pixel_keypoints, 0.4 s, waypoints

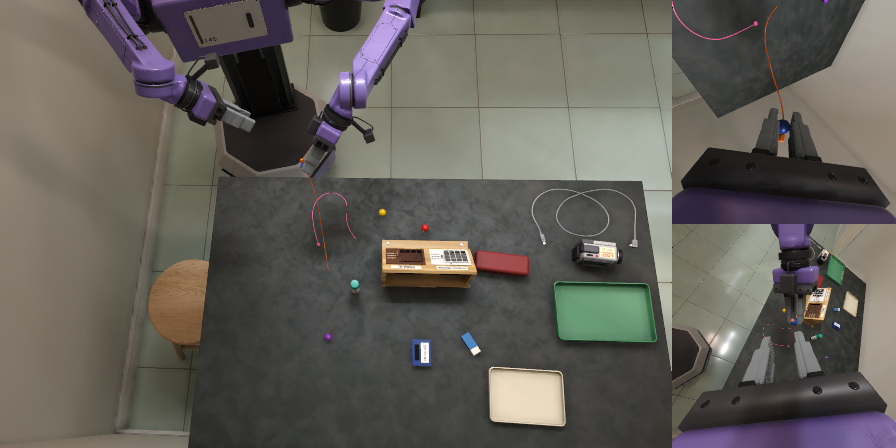R -198 -225 1188, 75 28 60, 38 56 -74, 30. L -63 -137 1286, -48 74 48, -12 48 -87, 18. Base. Camera 1447, -6 -32 -95

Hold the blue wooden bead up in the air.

R382327474427354477434369476 L494329467467399460465391454 B500500500
